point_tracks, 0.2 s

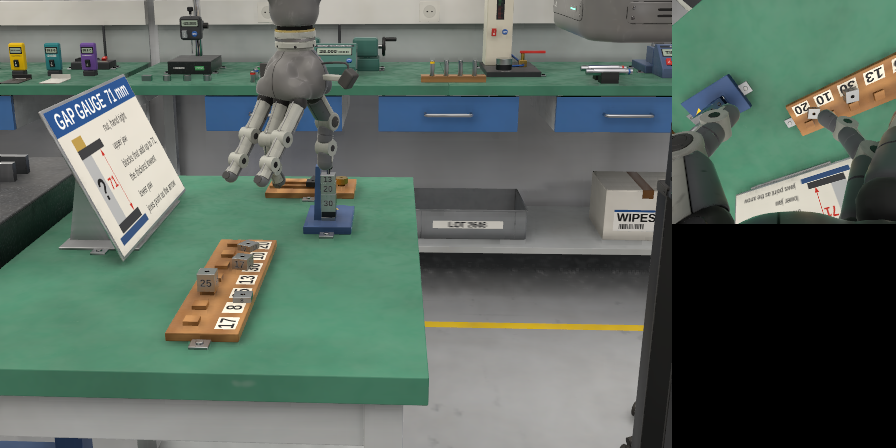R -55 -89 1333, 2 95 31, -58 26 -77, 94, tips 0 -65 176, 30 125 157, 0 52 178, -30 122 159. Base. Camera 1298, -1 -95 -30
0: (295.9, 85.4, 1.297)
1: (320.7, 156.7, 1.377)
2: (275.1, 172.3, 1.289)
3: (0.000, -0.065, 0.176)
4: (0.030, 0.125, 0.157)
5: (0.000, 0.052, 0.178)
6: (-0.030, 0.122, 0.159)
base: (0.000, 0.000, 0.000)

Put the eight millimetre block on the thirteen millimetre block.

0: (283.6, 103.9, 1.250)
1: (310.7, 179.3, 1.316)
2: (260.5, 191.2, 1.257)
3: (0.000, -0.056, 0.176)
4: (0.030, 0.124, 0.157)
5: (0.000, 0.040, 0.168)
6: (-0.030, 0.125, 0.157)
